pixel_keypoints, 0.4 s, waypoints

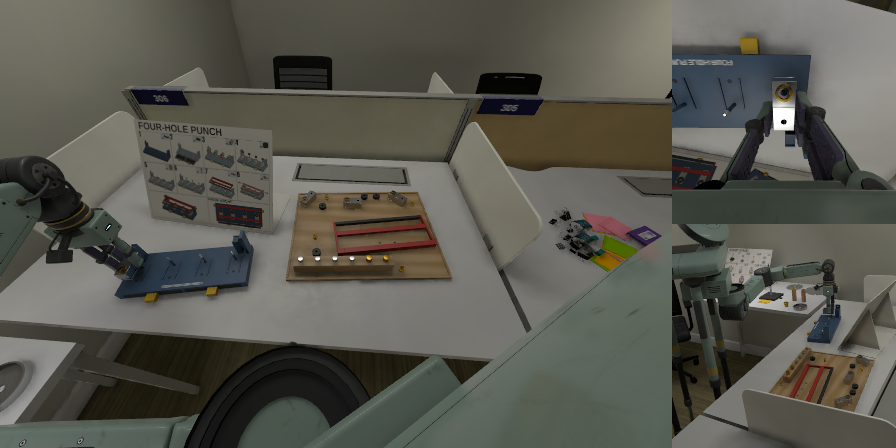R -510 90 548, 0 66 75, -99 8 -7, 26. Base. Head -28 48. Camera 544, 0 -67 -74

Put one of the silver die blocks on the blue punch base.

R251507503300553501284556502 B500500500
